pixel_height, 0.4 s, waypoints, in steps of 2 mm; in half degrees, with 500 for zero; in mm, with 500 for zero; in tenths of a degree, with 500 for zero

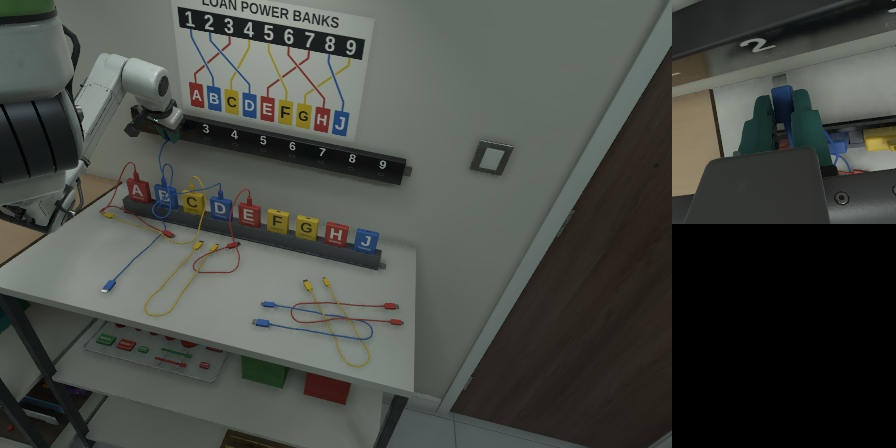R -406 443 963, -10 81 57, 95 25 -19, 16. Base. Camera 1549, 7 58 81, 99 -13 0

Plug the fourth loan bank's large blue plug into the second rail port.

R173132554501499500484 B500500500
